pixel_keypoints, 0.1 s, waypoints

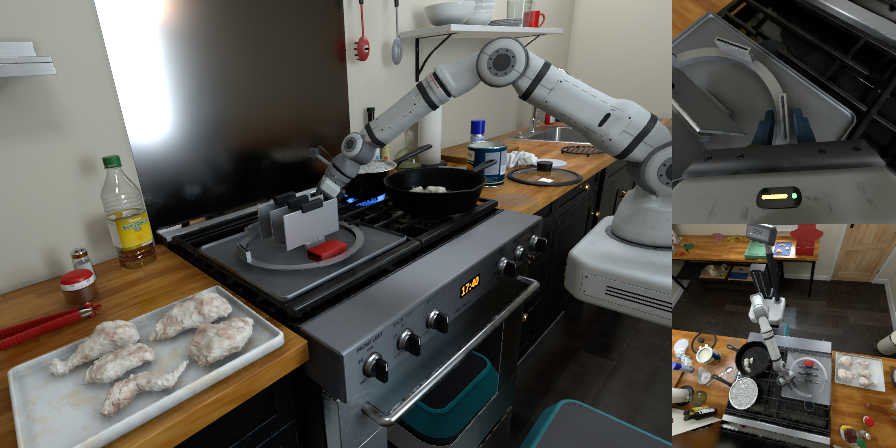R -78 -28 1091, -61 73 30, 3 -36 93, 27. Base. Camera 1331, -7 -93 -35

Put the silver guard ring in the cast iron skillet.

R497433501471485512471481489 B499500500
